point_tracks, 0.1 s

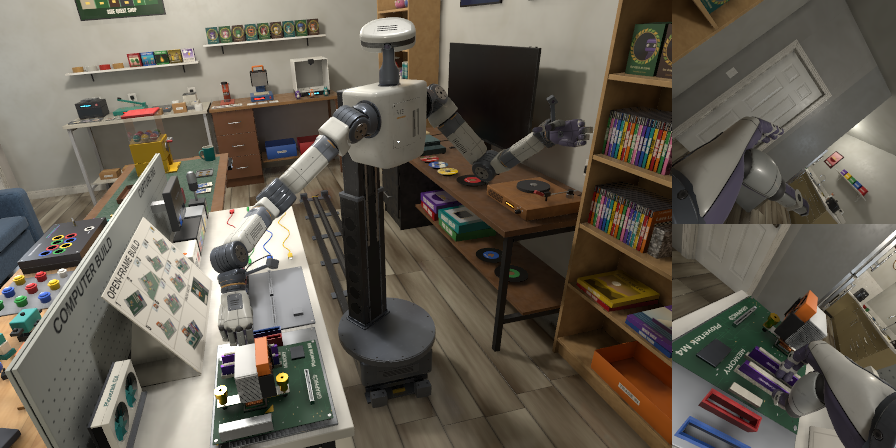R -209 296 1005, 8 93 35, 21 33 -92, 18, tips 15 32 124, 22 63 125, 6 66 126, -10 42 57, -22 41 52. L 608 -261 1145, -74 18 -64, -66 -9 74, 96, tips 15 12 123, 21 -106 124, 4 -106 125, -13 -107 122, -28 -104 102. Base. Camera 740, -8 -90 -43
0: (239.7, 303.0, 0.963)
1: (247.3, 341.9, 1.022)
2: (247.7, 351.3, 0.988)
3: (0.015, 0.032, 0.124)
4: (0.022, 0.063, 0.125)
5: (0.006, 0.066, 0.126)
6: (-0.010, 0.042, 0.057)
7: (-0.022, 0.041, 0.052)
10: (574.5, 125.8, 1.222)
11: (536.2, 128.9, 1.188)
12: (581.4, 125.5, 1.102)
13: (0.015, 0.012, 0.123)
14: (0.021, -0.106, 0.124)
15: (0.004, -0.106, 0.125)
16: (-0.013, -0.107, 0.122)
17: (-0.028, -0.104, 0.102)
base: (0.000, 0.000, 0.000)

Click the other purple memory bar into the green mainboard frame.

0: (237.6, 291.5, 0.963)
1: (245.7, 330.0, 1.026)
2: (245.4, 341.1, 0.984)
3: (0.015, 0.027, 0.124)
4: (0.023, 0.066, 0.125)
5: (0.006, 0.070, 0.125)
6: (-0.010, 0.041, 0.063)
7: (-0.021, 0.040, 0.057)
10: (574.5, 125.9, 1.222)
11: (536.3, 129.0, 1.188)
12: (581.4, 125.5, 1.102)
